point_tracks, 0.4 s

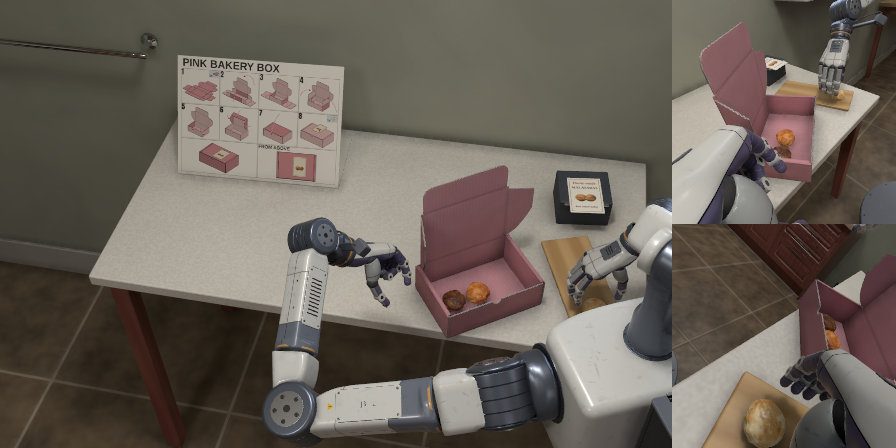R 551 153 1872, 6 74 67, -100 9 -1, 72, tips 15 3 125, 21 90 126, 4 90 125, -12 91 122, -28 92 108. L 117 128 1739, 42 82 38, -65 57 -51, 34, tips 15 -13 124, 15 -80 125, 7 -43 74, -10 -40 66, -21 -39 59. Camera 1540, -5 -69 -72
0: (605.2, 254.8, 1.792)
1: (618.6, 293.8, 1.873)
2: (575.3, 297.8, 1.871)
3: (0.015, 0.003, 0.125)
4: (0.021, 0.090, 0.126)
5: (0.004, 0.090, 0.125)
6: (-0.012, 0.091, 0.122)
7: (-0.028, 0.092, 0.108)
10: (369.9, 238.7, 1.693)
11: (386.5, 297.2, 1.725)
12: (403.4, 280.4, 1.752)
13: (0.015, -0.013, 0.124)
14: (0.015, -0.080, 0.125)
15: (0.007, -0.043, 0.074)
16: (-0.010, -0.040, 0.066)
17: (-0.021, -0.039, 0.059)

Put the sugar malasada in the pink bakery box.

0: (602.9, 264.9, 1.813)
1: (616.5, 302.8, 1.894)
2: (573.3, 307.0, 1.892)
3: (0.015, 0.003, 0.124)
4: (0.021, 0.091, 0.126)
5: (0.004, 0.091, 0.125)
7: (-0.028, 0.093, 0.108)
10: (369.9, 238.7, 1.693)
11: (386.4, 297.2, 1.725)
12: (403.4, 280.4, 1.752)
17: (-0.022, -0.039, 0.059)
